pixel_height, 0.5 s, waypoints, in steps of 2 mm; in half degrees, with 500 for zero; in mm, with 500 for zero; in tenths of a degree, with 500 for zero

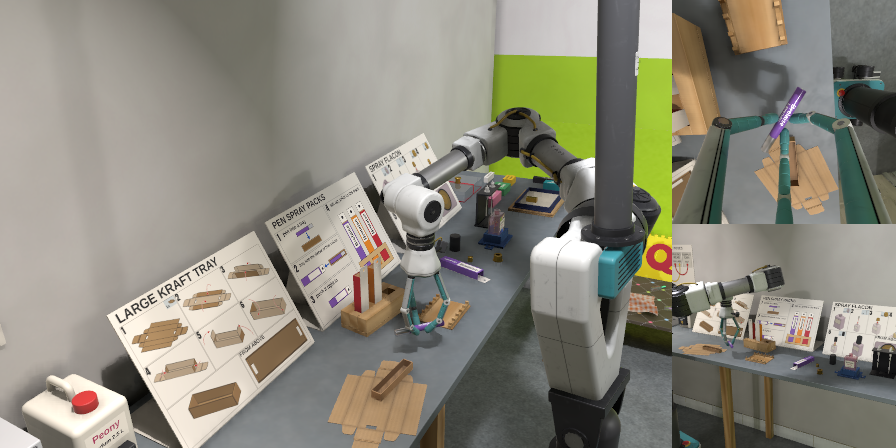R 150 752 1169, 0 100 1, 30 1 -95, 18, tips 0 -16 200, 13 8 199, -13 8 199. Base. Camera 1621, -2 39 92, 100 5 0

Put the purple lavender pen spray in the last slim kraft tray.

R399364426499429500485t500505499i497497499m503497499 B500500500
